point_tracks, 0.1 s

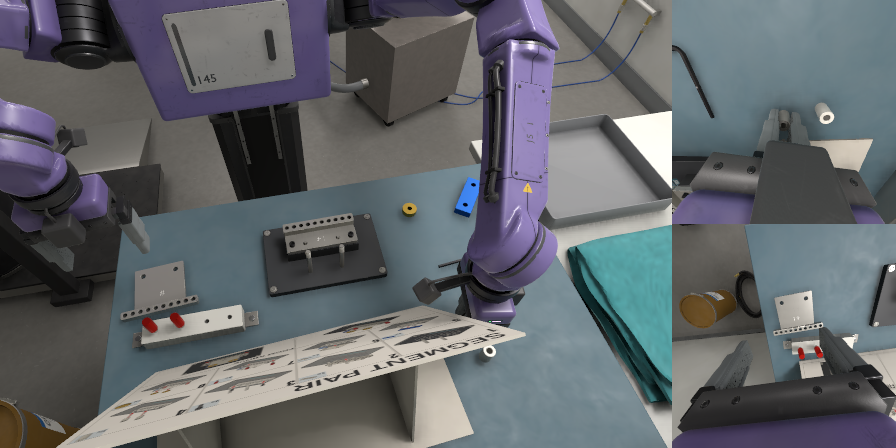R -325 36 592, 3 58 82, 97 -23 13, 94. L 202 145 644, 2 58 81, 2 81 -58, 17. Base. Camera 1537, -2 -58 -81
0: (55.3, 194.9, 0.494)
1: (61.1, 258.6, 0.584)
2: (145.2, 239.5, 0.599)
10: (488.2, 281.3, 0.546)
11: (469.2, 329.4, 0.634)
12: (464.5, 306.7, 0.655)
base: (0.000, 0.000, 0.000)

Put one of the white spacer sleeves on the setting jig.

0: (55.3, 194.9, 0.494)
1: (61.1, 258.6, 0.584)
2: (145.2, 239.6, 0.599)
10: (490.6, 277.3, 0.538)
11: (469.9, 321.5, 0.629)
12: (467.2, 308.8, 0.641)
